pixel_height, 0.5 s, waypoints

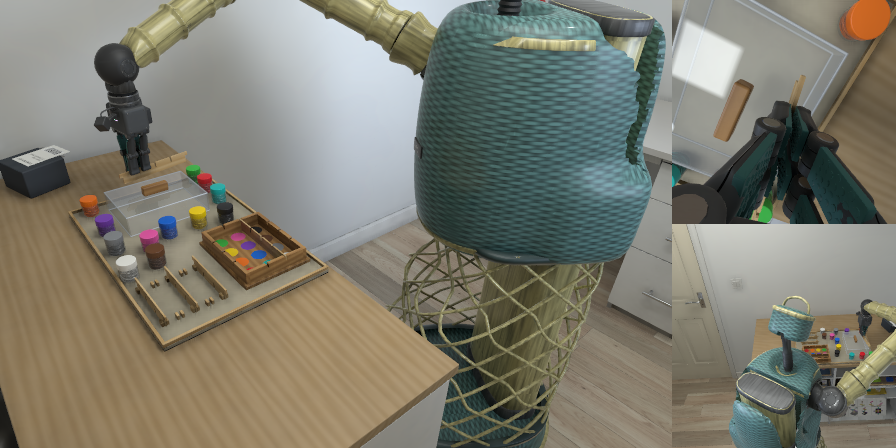R -458 508 1068, -1 100 0, -76 -1 65, 2. Base. Camera 623, 1 53 85, 100 -2 0

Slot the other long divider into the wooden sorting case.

R174175135500437500498 B500500500
